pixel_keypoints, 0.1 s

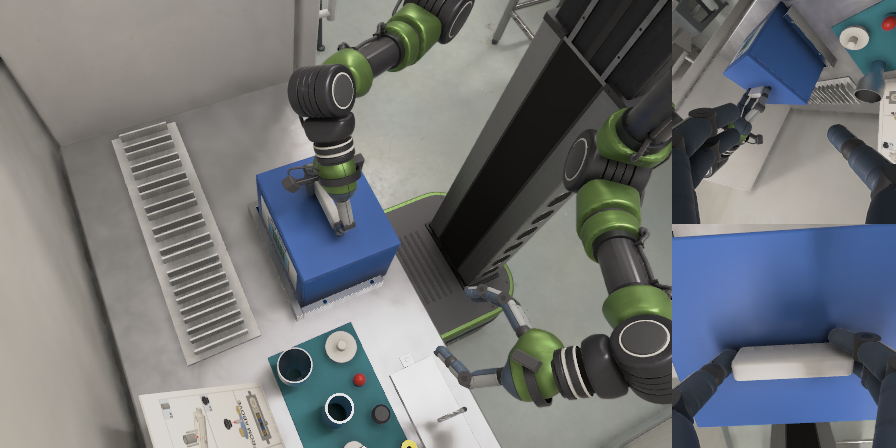R -14 -29 914, -12 45 88, -44 -82 36, 81, tips 0 -47 144, 12 45 146, -12 58 145. L 175 142 733, -62 -30 72, -50 86 -7, 74, tips 0 46 146, 12 -45 147, -12 -45 147. Base. Camera 1823, 9 -45 -89

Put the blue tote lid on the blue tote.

R498418501505514498477435504t500489501i500511501m500507501 L699713500606695499639604500t500500500i500500500m500500500 B500500500
